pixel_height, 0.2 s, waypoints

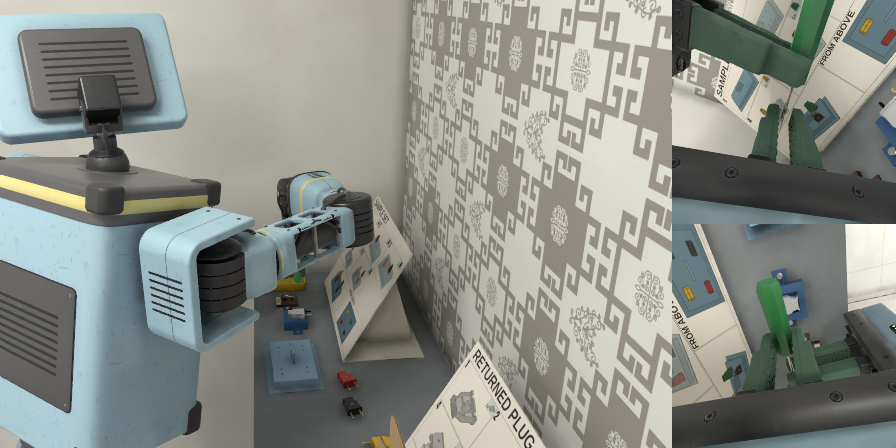R -93 663 1439, 0 100 0, -99 0 -12, 17. L -105 681 1488, 98 2 22, 2 98 -19, 12. Base. Camera 812, 0 35 94, 100 -1 0

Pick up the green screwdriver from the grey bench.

R296270149500500500483 L293268132502500499488 B500500500
